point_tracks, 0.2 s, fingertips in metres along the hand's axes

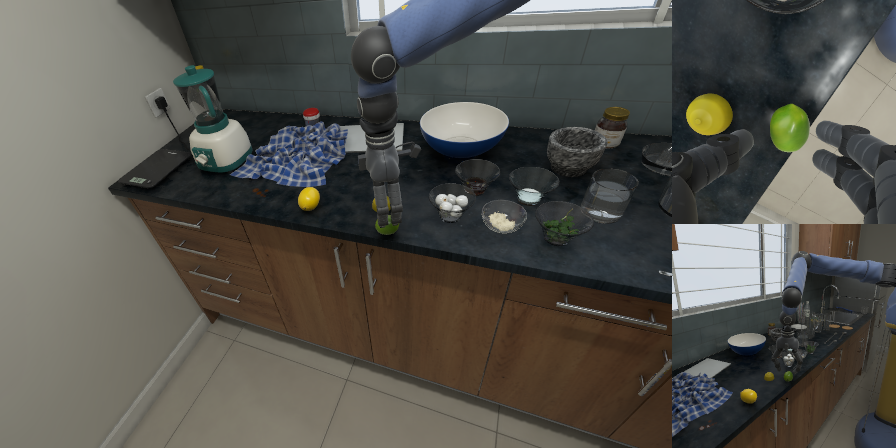R 117 -38 876, 14 74 66, 10 65 -75, 58, tips 0 -41 177, 15 40 178, -15 40 178. Camera 641, -14 -74 -66
0: (381.0, 165.0, 0.798)
1: (380.8, 197.5, 0.906)
2: (387.2, 217.7, 0.847)
3 thumb: (0.000, -0.041, 0.177)
4 index: (0.015, 0.040, 0.178)
5 middle: (-0.015, 0.040, 0.178)

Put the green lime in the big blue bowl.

0: (382.2, 175.3, 0.814)
1: (381.7, 206.0, 0.923)
2: (388.0, 226.5, 0.863)
